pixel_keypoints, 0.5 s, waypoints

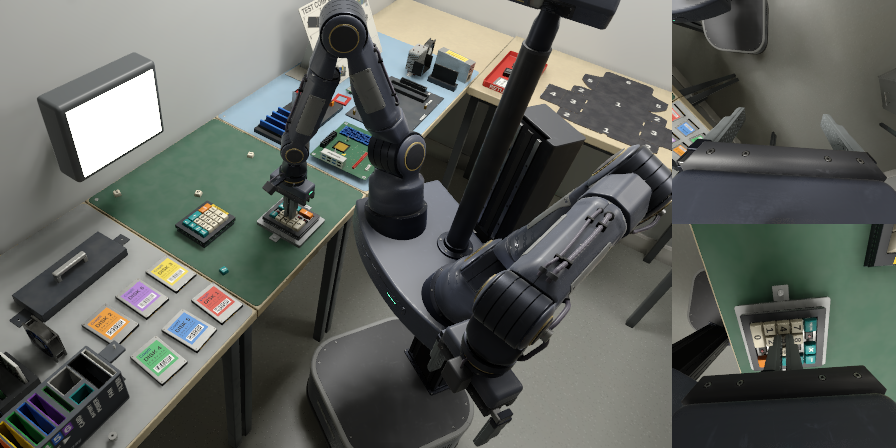R -123 -30 1420, -12 69 71, -84 -46 31, 5. L 175 251 763, -11 69 71, 42 68 -60, 110. Base. Camera 1054, 11 -69 -71

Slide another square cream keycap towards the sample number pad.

R450416495456472496439465495 L645695500646821500595702500 B500500500
